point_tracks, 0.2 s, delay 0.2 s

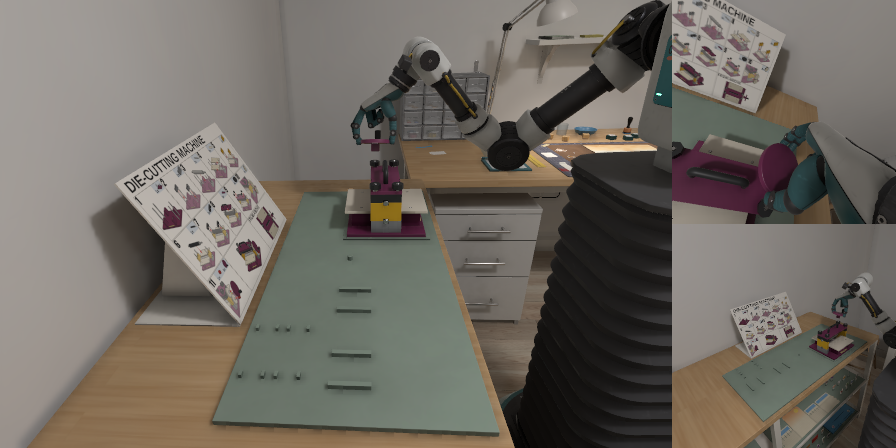R 101 -216 1018, 3 96 27, -95 -5 31, 68, tips 15 5 124, 24 88 125, 6 89 125, -10 43 56, -22 42 50. Base. Camera 455, -4 -90 -44
0: (374.2, 88.6, 0.985)
1: (391.7, 138.0, 1.004)
2: (357.8, 138.4, 1.031)
3: (0.015, 0.005, 0.124)
4: (0.024, 0.088, 0.125)
5: (0.006, 0.089, 0.125)
6: (-0.010, 0.043, 0.056)
7: (-0.022, 0.042, 0.050)
base: (0.000, 0.000, 0.000)

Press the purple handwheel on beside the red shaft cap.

0: (374.5, 88.2, 0.981)
1: (389.0, 137.8, 1.003)
2: (360.7, 138.1, 1.025)
3: (0.017, 0.043, 0.118)
4: (0.022, 0.068, 0.124)
5: (0.006, 0.069, 0.122)
base: (-0.002, -0.016, -0.052)
